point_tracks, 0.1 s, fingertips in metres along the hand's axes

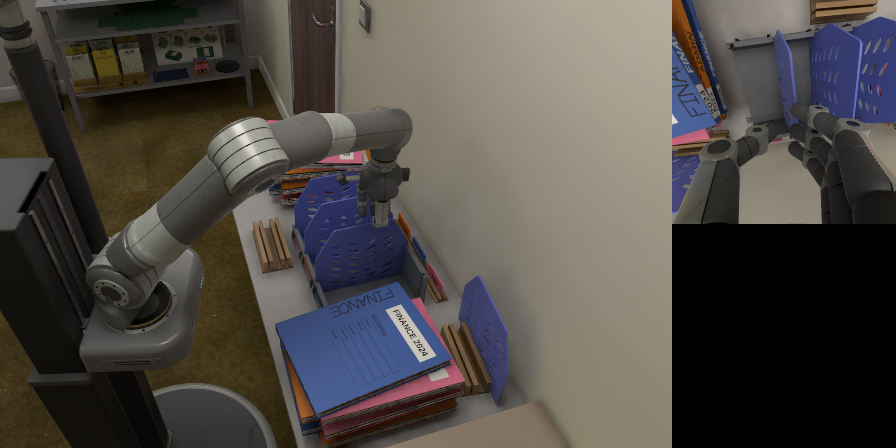R 98 -22 1376, -3 64 77, -11 -76 63, 13, tips 0 -20 175, 30 17 178, 0 17 178, -30 18 179. Base. Camera 1181, 1 -74 -67
0: (379.3, 179.9, 1.284)
1: (376.0, 219.1, 1.365)
2: (373.9, 208.9, 1.386)
3 thumb: (0.000, -0.020, 0.175)
4 index: (0.030, 0.017, 0.178)
5 middle: (0.000, 0.017, 0.178)
6 ring: (-0.030, 0.018, 0.179)
base: (0.000, 0.000, 0.000)

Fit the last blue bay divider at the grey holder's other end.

0: (391.2, 185.5, 1.263)
1: (386.7, 225.0, 1.345)
2: (386.5, 214.5, 1.366)
3 thumb: (0.000, -0.019, 0.175)
6 ring: (-0.030, 0.018, 0.178)
